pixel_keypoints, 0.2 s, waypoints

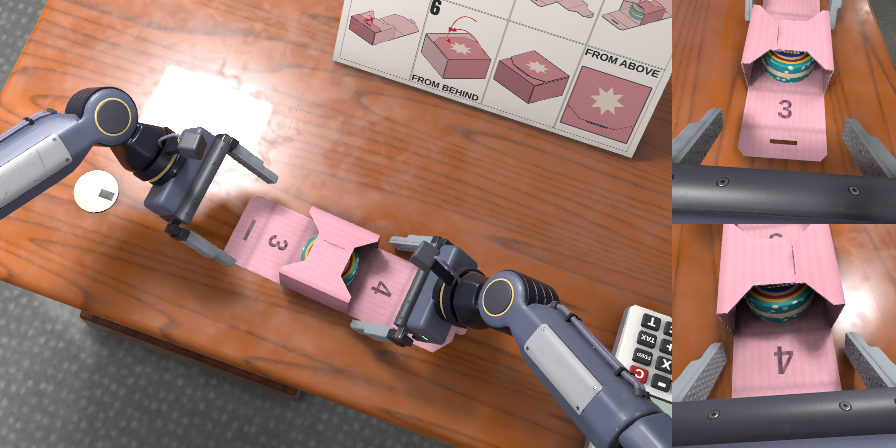R 58 77 1323, -64 -6 76, 42 -86 29, 109. L -113 -9 1318, 70 51 50, -42 86 -29, 110. Base. Camera 1294, 0 -32 -95

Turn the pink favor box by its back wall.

R615597478522654478567512480 L336414505 B500500500
